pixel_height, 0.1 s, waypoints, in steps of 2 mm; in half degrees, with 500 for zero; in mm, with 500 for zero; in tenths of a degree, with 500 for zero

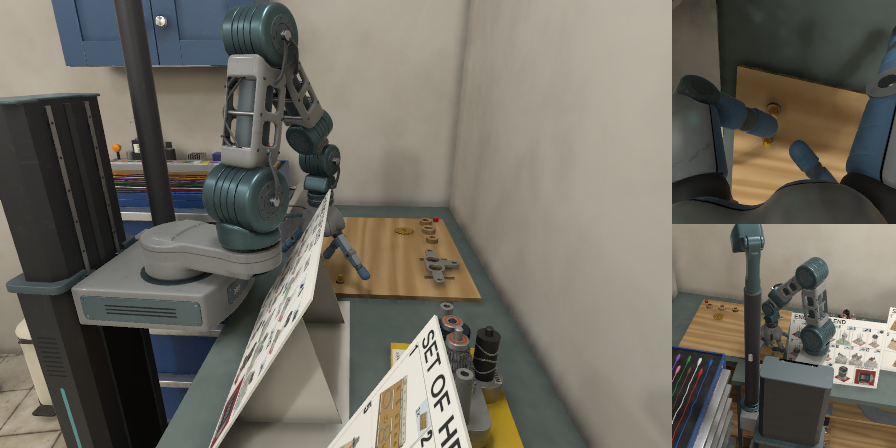R -36 445 878, 0 100 0, 60 0 80, 23, tips 0 -21 127, 124 0 138, 0 21 128, -124 0 138. Base. Camera 1292, 0 36 93, 100 0 0

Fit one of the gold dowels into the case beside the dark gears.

R321268422500504500500t500500500i500500500m500500500r500500500 B500500500
